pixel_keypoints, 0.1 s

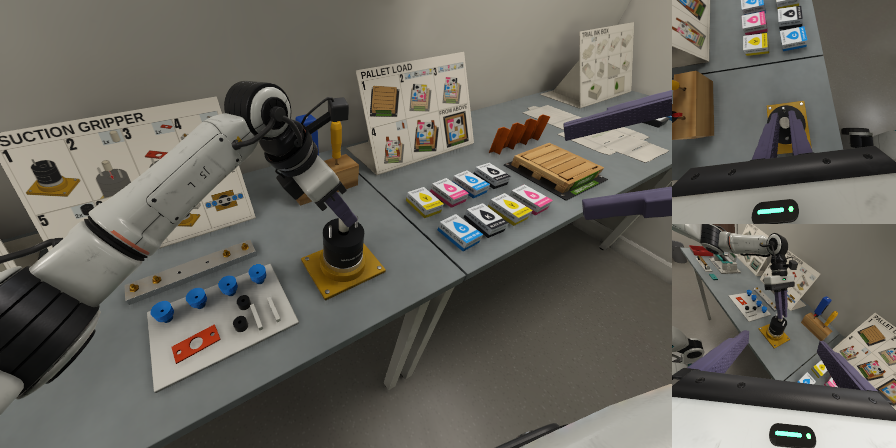R 296 -71 347, -79 14 60, 29 -78 56, 128. L 18 -18 551, 43 46 78, 49 61 -63, 18. Base. Camera 521, 0 -72 -69

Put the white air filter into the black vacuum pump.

L477431505511491514505482494 B500500500
